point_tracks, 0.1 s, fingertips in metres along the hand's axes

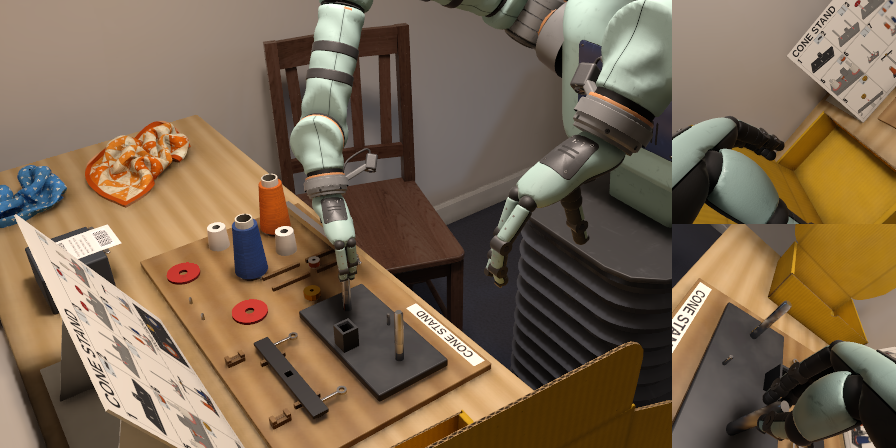R 13 69 1080, 6 84 54, 14 53 -84, 7, tips 13 28 105, 21 47 106, 6 48 106. L 186 25 655, 7 84 54, 88 -30 36, 81, tips 13 10 103, 18 -89 104, 3 -90 105. Base. Camera 747, -6 -84 -54
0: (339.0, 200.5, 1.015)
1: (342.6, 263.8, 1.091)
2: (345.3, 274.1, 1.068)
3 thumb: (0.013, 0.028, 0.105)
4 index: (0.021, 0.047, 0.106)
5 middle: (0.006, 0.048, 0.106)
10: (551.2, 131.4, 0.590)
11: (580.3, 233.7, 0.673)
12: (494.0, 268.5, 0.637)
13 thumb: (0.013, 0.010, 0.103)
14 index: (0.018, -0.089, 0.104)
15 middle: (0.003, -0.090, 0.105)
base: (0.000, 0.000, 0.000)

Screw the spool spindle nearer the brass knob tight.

0: (339.0, 200.5, 1.015)
1: (342.9, 264.9, 1.088)
2: (345.0, 272.6, 1.072)
3 thumb: (0.013, 0.037, 0.102)
4 index: (0.019, 0.043, 0.104)
5 middle: (0.005, 0.044, 0.104)
10: (551.3, 130.7, 0.590)
11: (580.4, 233.0, 0.674)
12: (494.1, 267.7, 0.638)
